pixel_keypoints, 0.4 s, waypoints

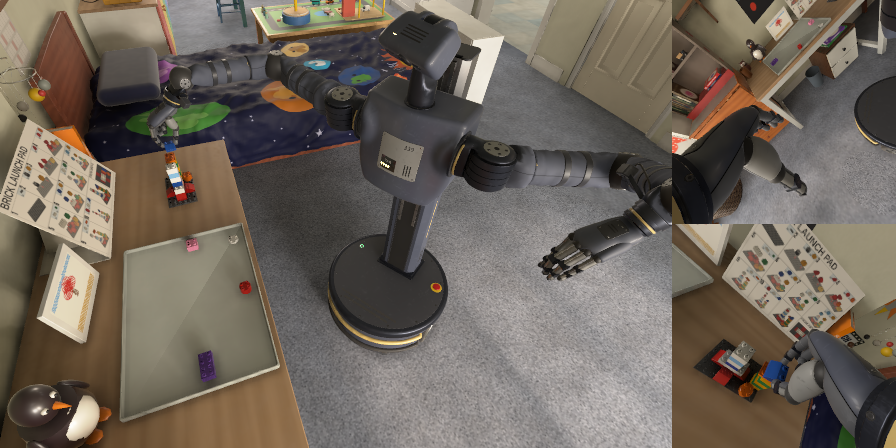R -564 -273 1225, -2 67 74, -89 33 -32, 15, tips 15 26 124, 15 65 125, 7 45 62, -10 43 56, -22 42 51. L 495 81 771, -2 67 74, 99 -11 12, 96, tips 15 12 123, 21 -106 124, 4 -106 125, -13 -107 122, -28 -104 102. Base. Camera 902, 2 -67 -74

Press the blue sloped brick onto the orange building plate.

R318330518334376515327378519t503534486i507465484m500499501r500499500l501499501 L763499500 B500500500
